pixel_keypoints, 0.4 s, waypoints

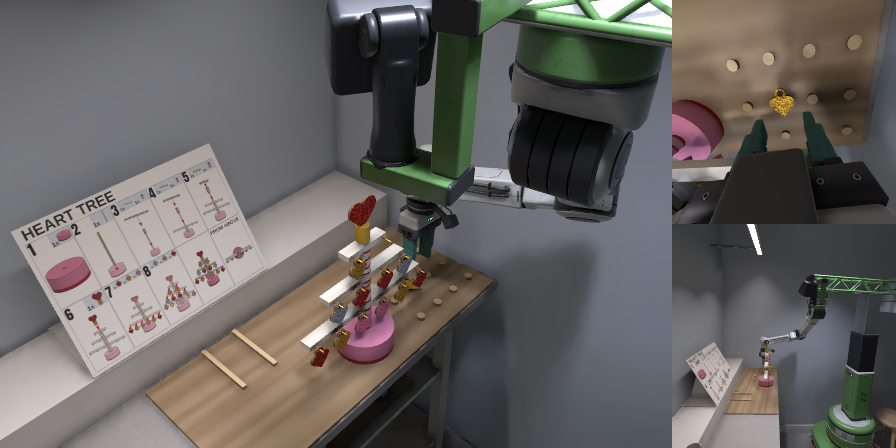R 183 73 1378, -1 86 50, 69 -35 63, 49. Base. Camera 962, -4 -81 -58

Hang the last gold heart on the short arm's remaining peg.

R574496524565574517584557516
